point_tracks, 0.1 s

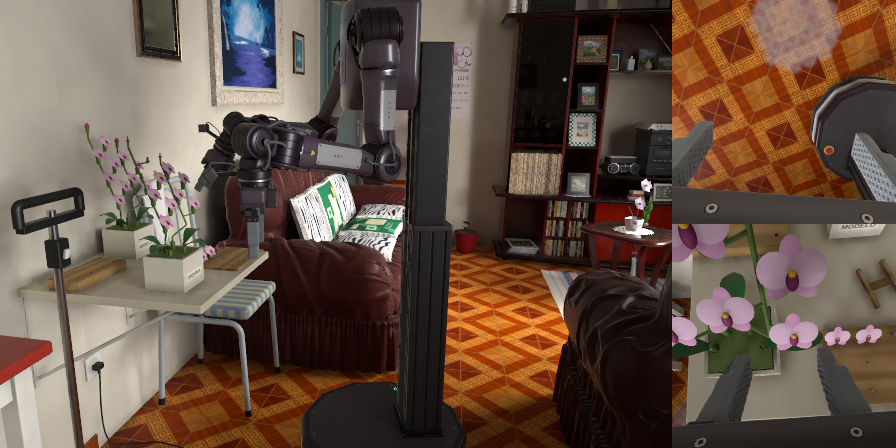R -394 -115 1580, -54 79 31, 20 -23 95, 51. L -162 40 1084, 0 97 23, -6 -23 97, 110. Base. Camera 542, 0 -97 -23
0: (221.7, 150.8, 1.543)
1: (197.2, 186.2, 1.546)
2: (207.8, 182.2, 1.614)
10: (253.6, 184.7, 1.056)
11: (258.0, 234.8, 1.147)
12: (252.7, 251.9, 1.021)
base: (0.000, 0.000, 0.000)

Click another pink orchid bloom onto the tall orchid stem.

0: (230.1, 166.3, 1.574)
1: (205.3, 200.3, 1.576)
2: (215.3, 196.0, 1.644)
10: (253.4, 184.7, 1.056)
11: (257.9, 234.9, 1.147)
12: (252.6, 252.0, 1.021)
